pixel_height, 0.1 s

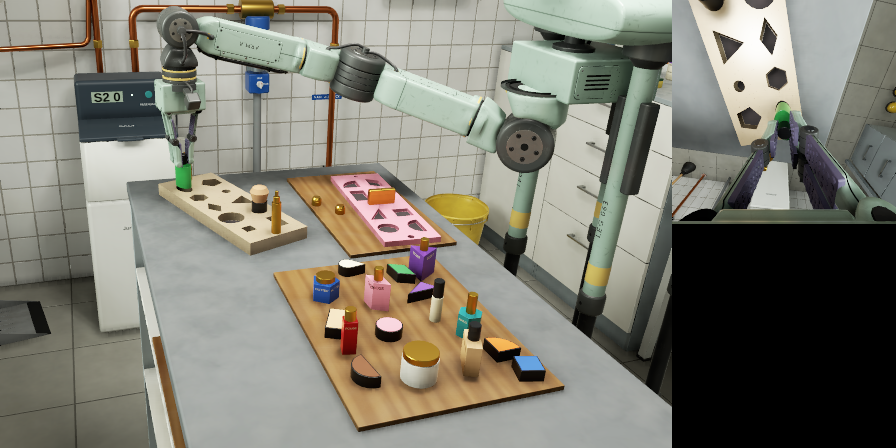R -280 451 1293, 0 100 0, -87 0 -49, 13. Base. Camera 545, 2 41 91, 100 -5 0

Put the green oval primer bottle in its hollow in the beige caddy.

R182156092500500500493
